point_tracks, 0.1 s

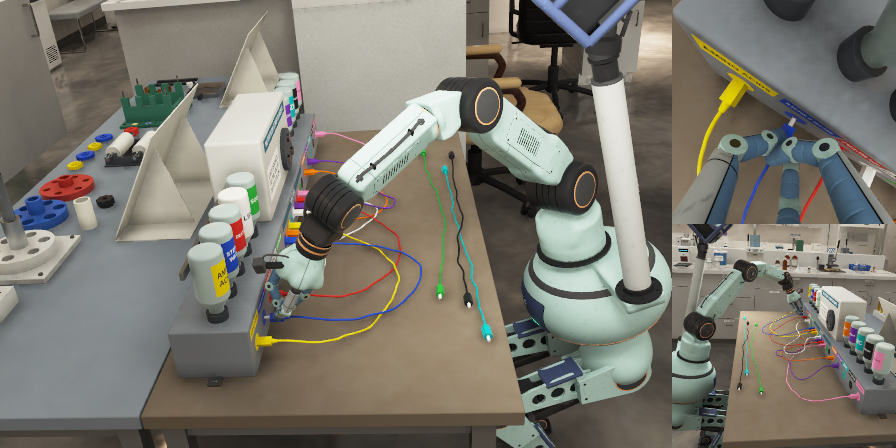R -104 160 1229, -41 78 48, -1 -53 85, 5, tips 0 -6 145, -11 -6 126, -5 13 148. Base. Camera 767, -9 -88 -47
0: (303.0, 261.6, 1.171)
1: (277.5, 315.1, 1.219)
2: (278.4, 306.2, 1.240)
3: (0.000, -0.006, 0.145)
4: (-0.011, -0.006, 0.126)
5: (-0.005, 0.013, 0.148)
base: (0.000, 0.000, 0.000)

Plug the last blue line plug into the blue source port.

0: (305.6, 263.6, 1.173)
1: (276.9, 314.7, 1.221)
2: (277.5, 307.6, 1.238)
3: (0.000, 0.008, 0.136)
4: (-0.010, -0.006, 0.127)
5: (0.005, -0.004, 0.141)
